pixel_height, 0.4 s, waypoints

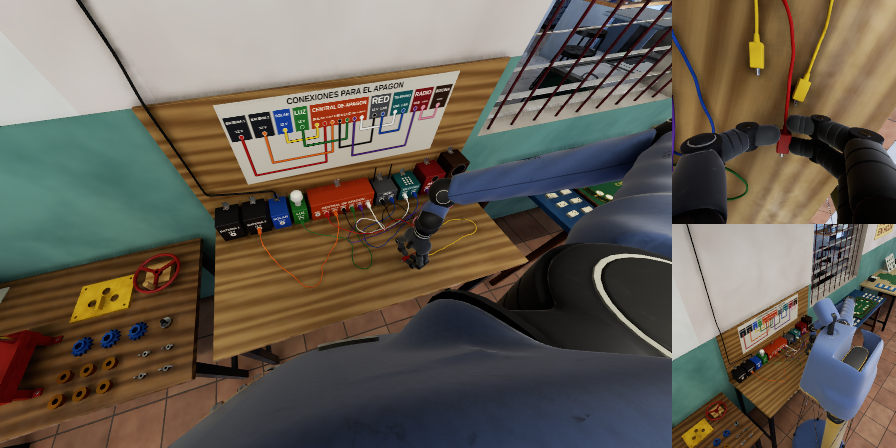R 294 844 432, -4 100 -2, 56 1 -83, 7, tips 0 -16 157, 15 12 158, -15 16 160. Base. Head -20 54. Camera 879, 0 81 58, 100 0 0

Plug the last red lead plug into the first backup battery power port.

R406235140500511498493t500509496i500495498m500489496 B500500500
